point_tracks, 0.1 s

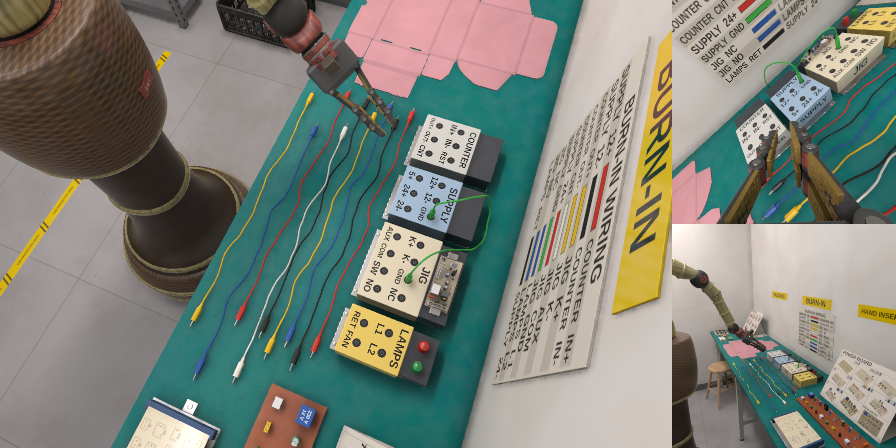R 95 -211 908, 68 63 38, -73 65 22, 19. Base. Camera 895, -5 -39 -92
0: (341.9, 76.8, 0.863)
1: (388.0, 114.1, 0.904)
2: (373.9, 127.3, 0.913)
base: (0.000, 0.000, 0.000)

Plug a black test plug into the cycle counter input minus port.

0: (345.6, 59.5, 0.866)
1: (384.2, 101.7, 0.925)
2: (368.5, 111.8, 0.936)
